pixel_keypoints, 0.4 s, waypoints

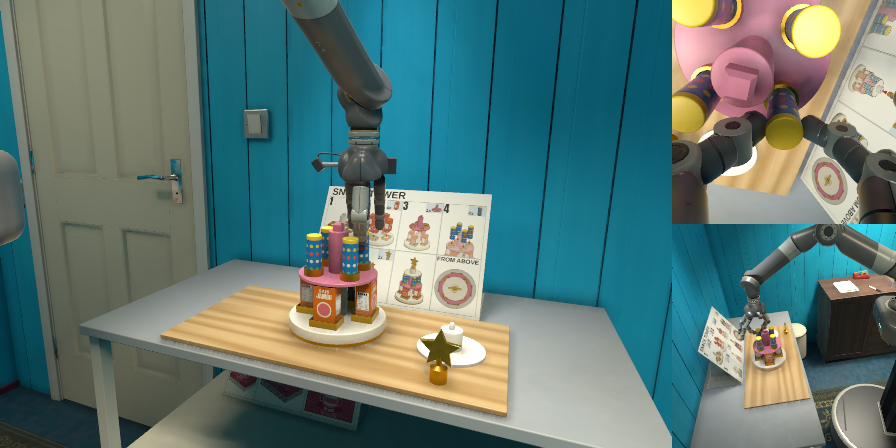R 53 17 885, 0 97 24, 15 -23 96, 24, tips 0 -25 175, 30 94 176, 0 23 178, -30 95 176. Camera 393, 1 -98 -19

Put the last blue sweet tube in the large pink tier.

R526421499524513496526504503t500498500i500500500m500502500r500500500
